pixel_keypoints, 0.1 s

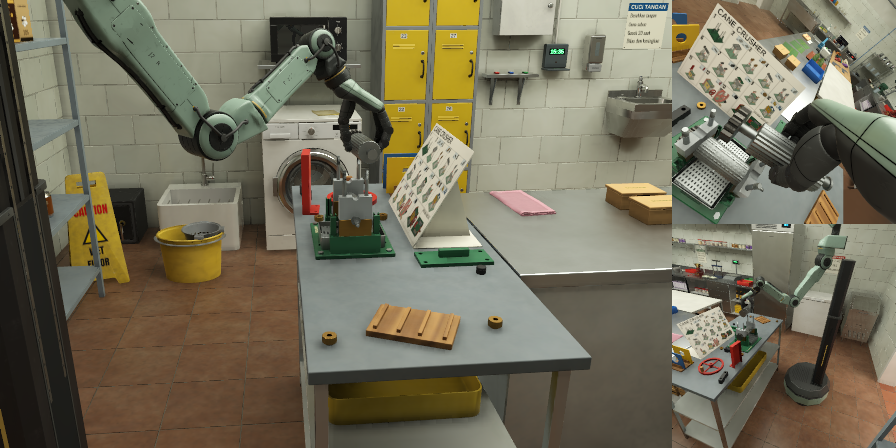R 63 -198 1499, -5 95 30, 98 -1 19, 49, tips 19 25 149, 28 94 150, 5 94 150, -16 94 145. Base. Camera 1460, 0 -94 -33

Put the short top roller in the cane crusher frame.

R519311532507382535528381530t500535489i500483497m501484496r500494499 B500500500
